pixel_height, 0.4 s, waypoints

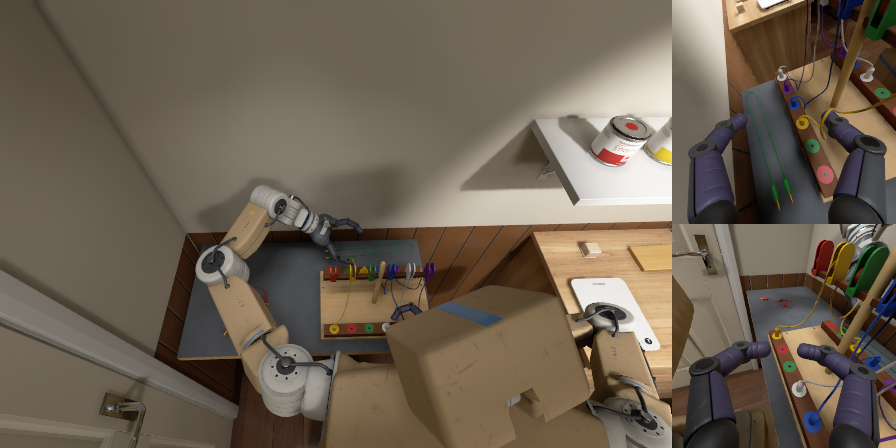R 138 854 284, -91 30 28, 29 0 96, 27, tips 0 -22 130, 0 22 130. L 58 860 523, 81 58 -11, -25 16 -96, 88, tips 0 53 146, 0 -52 147. Base. Camera 1012, 0 82 57, 100 0 0

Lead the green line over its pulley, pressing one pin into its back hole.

R388324158500500500501t500500500i500500500 L350245140525516544502t500501500i500499500 B500500500
